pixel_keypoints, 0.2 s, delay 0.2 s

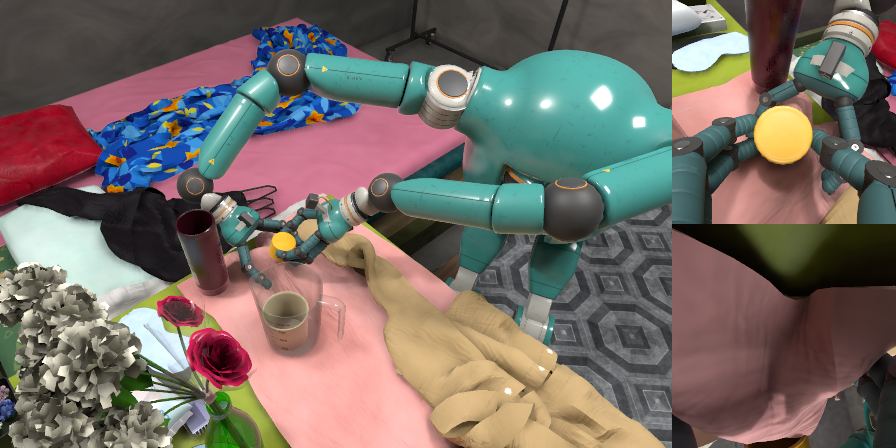R -118 79 1066, 70 66 26, 45 -69 57, 101, tips 0 -61 145, 12 55 147, -12 58 146. L -98 38 999, -82 40 41, -6 -77 64, 41, tips 0 29 145, 12 -30 147, -12 -29 147. Camera 835, -1 -70 -71

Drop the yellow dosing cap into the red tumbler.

R403499503429588502459523505t500500500i500505499m500500500 L499489496450513491450540501t500477492i500520494m500519495
